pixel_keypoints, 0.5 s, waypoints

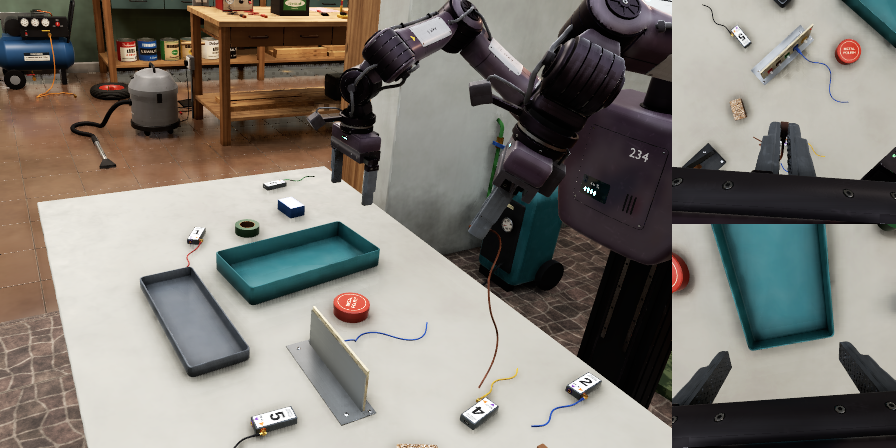R 31 -73 1178, -7 89 45, -49 -42 76, 110. L 182 1 734, -40 77 50, 32 -40 86, 7. Base. Camera 616, 7 -89 -45

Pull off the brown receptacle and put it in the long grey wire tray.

R519358500531463500498427500 L710384483655498485653508493 B500500500
